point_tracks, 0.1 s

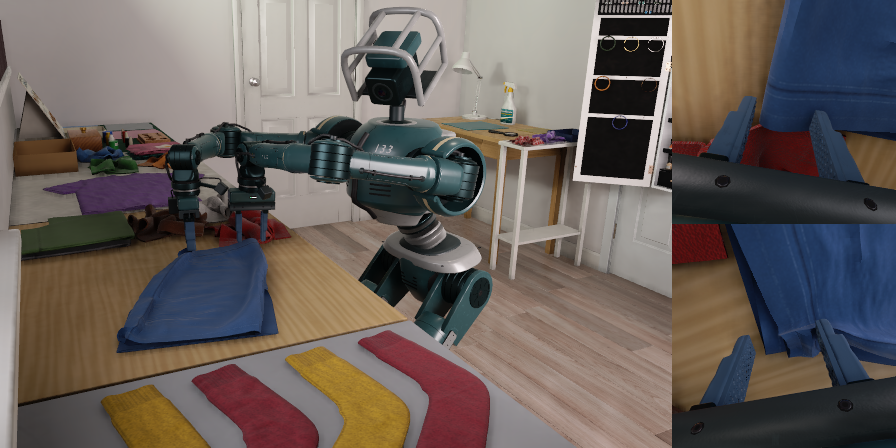R -356 44 1497, 1 96 27, 28 25 -93, 54. L -213 31 1538, -5 96 28, -96 4 -29, 48. Base. Camera 1337, 1 -95 -30
0: (185.9, 193.0, 1.465)
1: (188.7, 236.8, 1.531)
2: (190.5, 245.3, 1.462)
10: (250.7, 188.7, 1.505)
11: (236.6, 235.8, 1.528)
12: (263.7, 234.7, 1.548)
base: (0.000, 0.000, 0.000)

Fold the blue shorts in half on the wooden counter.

0: (186.0, 195.2, 1.467)
1: (188.8, 238.8, 1.533)
2: (190.6, 247.4, 1.464)
10: (250.7, 190.7, 1.507)
11: (236.6, 237.7, 1.530)
12: (263.7, 236.6, 1.550)
